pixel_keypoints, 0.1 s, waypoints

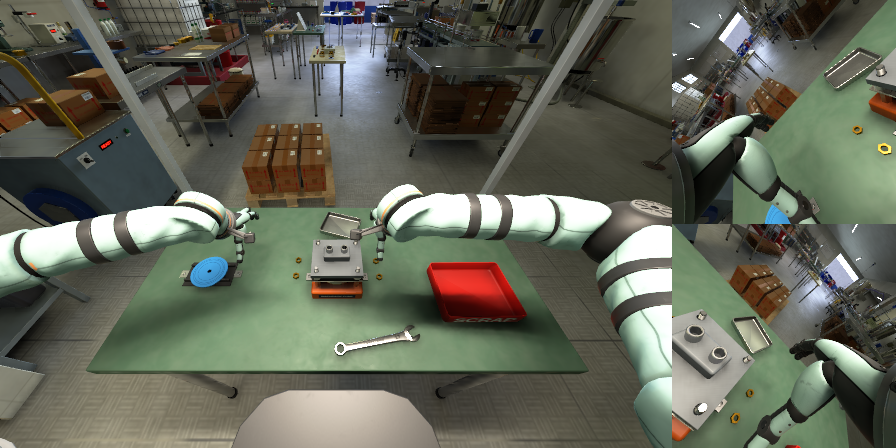R 99 33 549, 0 68 73, 1 -73 68, 81, tips 13 -25 95, 18 102 97, 4 102 98. L -223 41 576, 0 69 73, -1 73 -69, 81, tips 13 31 89, 18 -110 90, 3 -110 91. Base. Head 0 42. Camera 599, 0 -69 -73

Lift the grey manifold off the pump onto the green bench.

R528463500525542505522498496t500509507i500480509m500480508 L397470502407544507418503498t500500500i500500500m500500500 B501501500 E498500
